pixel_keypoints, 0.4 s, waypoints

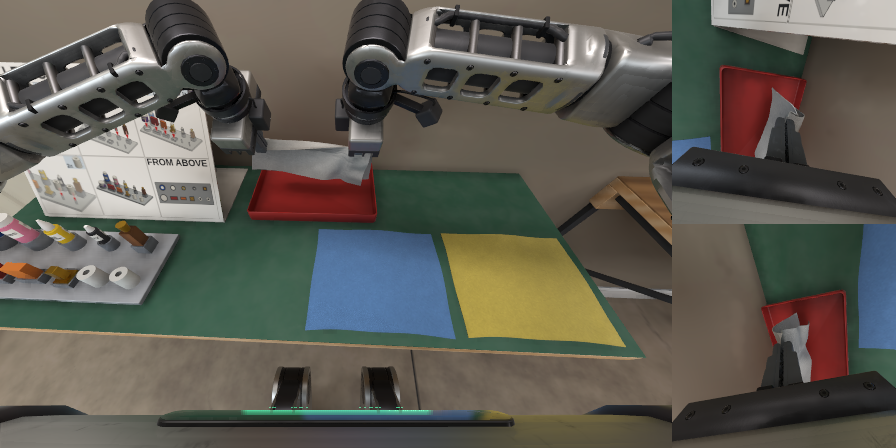R 46 -148 438, 3 15 99, -4 99 -15, 2. L -147 -154 444, 2 15 99, 5 -99 15, 1. Base. Head 0 52. Camera 412, 0 -62 -79

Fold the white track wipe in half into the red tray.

R529305613522357583523368587 L406303610431354581430364585 B500500500
